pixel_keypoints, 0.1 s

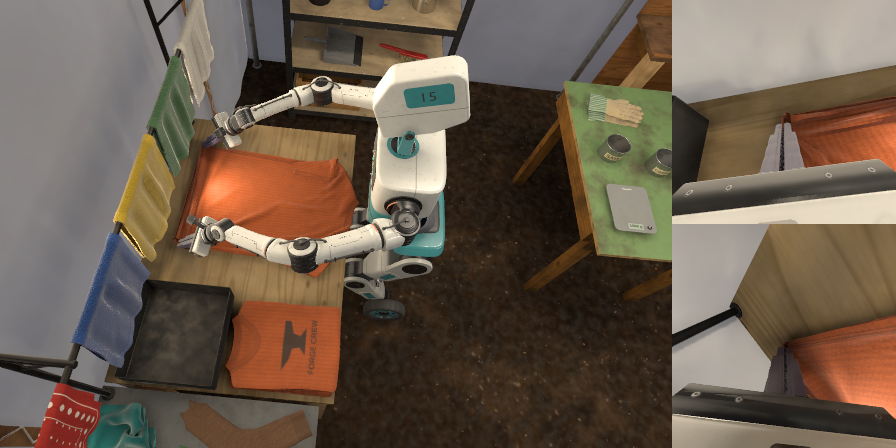R -514 -316 1778, -73 25 64, 44 89 15, 2. L -545 71 1589, -73 20 65, 15 -89 44, 3. Base. Camera 2304, 6 -45 -89

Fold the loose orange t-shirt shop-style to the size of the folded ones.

R387363506370378506372382505 L364519502348527500347532503 B500500500
